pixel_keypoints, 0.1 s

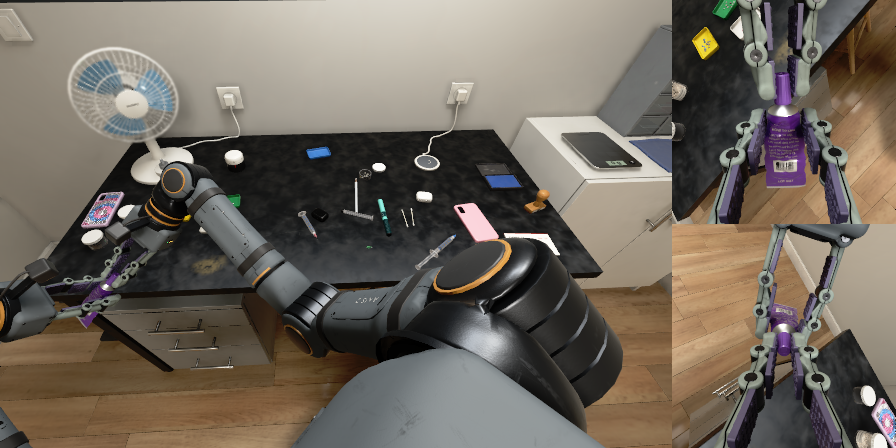R -410 93 553, -66 73 17, -74 -67 -4, 12. L -444 130 556, 25 2 97, 70 68 -20, 33. Camera 1415, 0 -67 -74

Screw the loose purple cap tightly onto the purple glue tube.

R318503497287579498277565500 L185625500273614501260588499
